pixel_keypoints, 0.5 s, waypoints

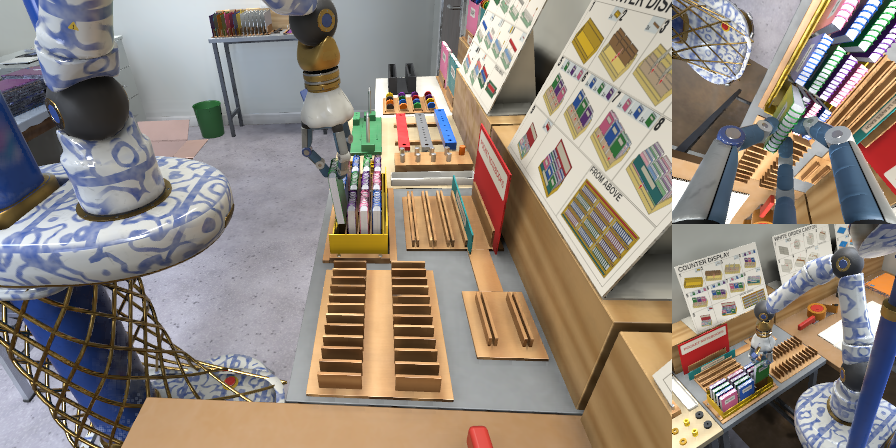R -2 -103 773, 13 83 54, 99 -6 -14, 17, tips 0 -15 148, 14 10 147, -14 10 147. Base. Camera 507, -6 -83 -55

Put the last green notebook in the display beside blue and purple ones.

R490326505493421503505420506t500517492i497489497m503489497 B500500500
